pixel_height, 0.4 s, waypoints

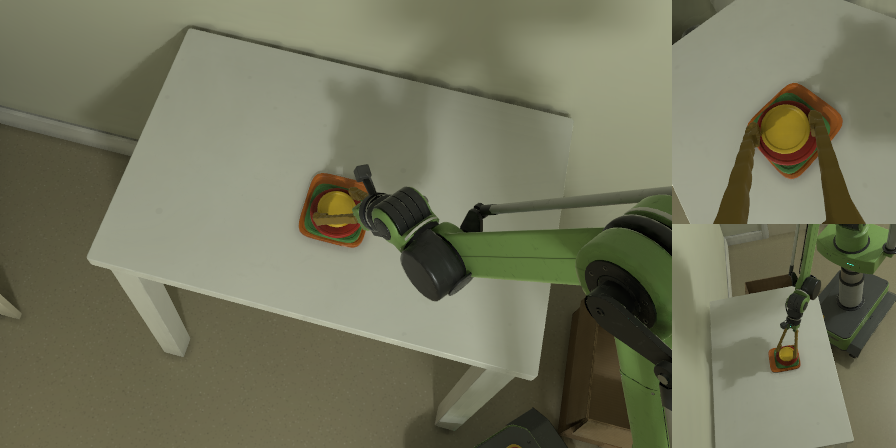R 53 1283 644, -38 80 46, 77 0 64, 75. Camera 1338, 4 90 43, 100 -4 0

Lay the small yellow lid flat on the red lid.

R337208047500500500490
